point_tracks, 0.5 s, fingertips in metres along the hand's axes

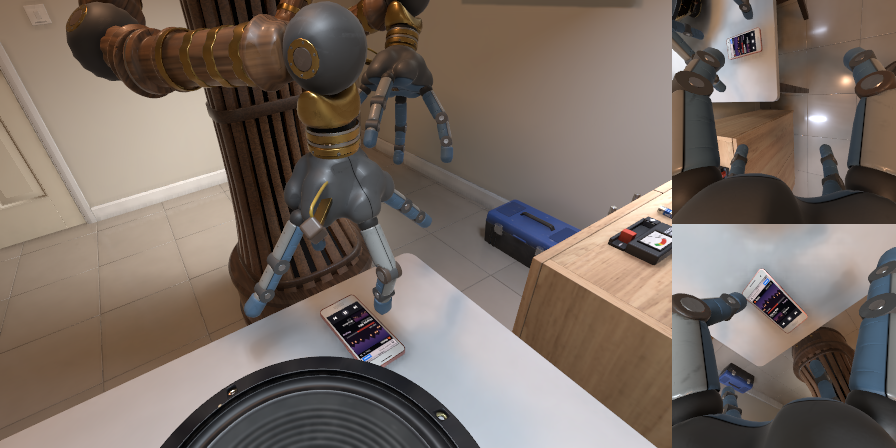R 15 62 520, 9 82 57, -54 -44 72, 138, tips 0 -79 179, 139 0 164, 0 79 179, -146 0 158. L 95 -141 694, -13 99 8, -92 -15 35, 195, tips 0 110 179, 110 0 179, 0 -110 179, -110 0 179. Camera 460, -8 -82 -56
0: (338.4, 193.2, 0.452)
1: (380.9, 300.1, 0.463)
2: (317.5, 240.2, 0.577)
3 thumb: (0.000, -0.079, 0.179)
4 index: (0.139, 0.000, 0.164)
5 middle: (0.000, 0.079, 0.179)
6 ring: (-0.146, 0.000, 0.158)
10: (394.8, 82.7, 0.685)
11: (332.8, 143.5, 0.732)
12: (444.5, 152.5, 0.656)
13 thumb: (0.000, 0.110, 0.179)
14 index: (0.110, 0.000, 0.179)
15 middle: (0.000, -0.110, 0.179)
16 ring: (-0.110, 0.000, 0.179)

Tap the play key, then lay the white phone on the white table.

0: (330.6, 147.3, 0.425)
1: (375.4, 262.0, 0.437)
2: (310.1, 206.3, 0.550)
4 index: (0.143, 0.000, 0.160)
6 ring: (-0.145, 0.000, 0.158)
10: (394.8, 82.7, 0.685)
11: (332.9, 143.5, 0.732)
12: (444.6, 152.5, 0.656)
14 index: (0.109, 0.000, 0.179)
